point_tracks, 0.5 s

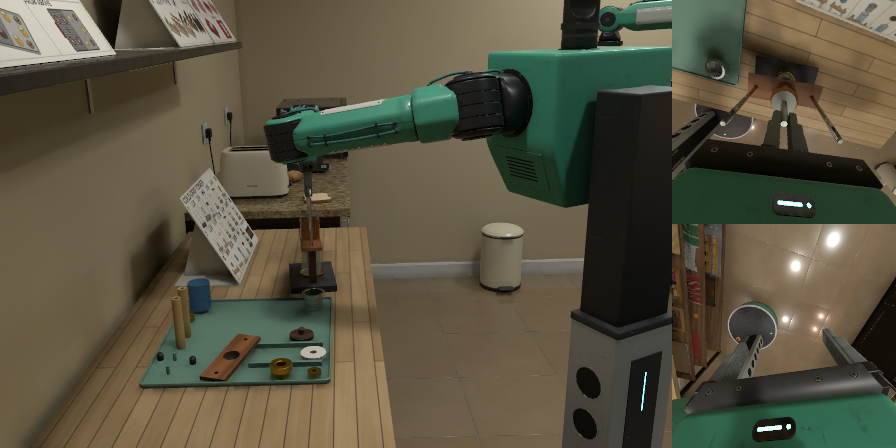R 760 -361 1854, 3 96 28, 90 -15 42, 110. L -78 -91 1848, 3 96 28, -10 -28 96, 11. Camera 1555, -3 -96 -29
0: (607.4, 51.6, 1.820)
1: (586.8, 97.0, 1.827)
2: (620.1, 93.8, 1.881)
10: (305.3, 148.5, 1.814)
11: (307.0, 189.4, 1.863)
12: (307.6, 191.9, 1.834)

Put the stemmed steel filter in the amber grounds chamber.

0: (607.5, 51.6, 1.820)
1: (586.8, 97.1, 1.827)
2: (620.2, 93.9, 1.881)
10: (305.7, 151.4, 1.815)
11: (307.2, 192.6, 1.859)
12: (307.6, 194.3, 1.840)
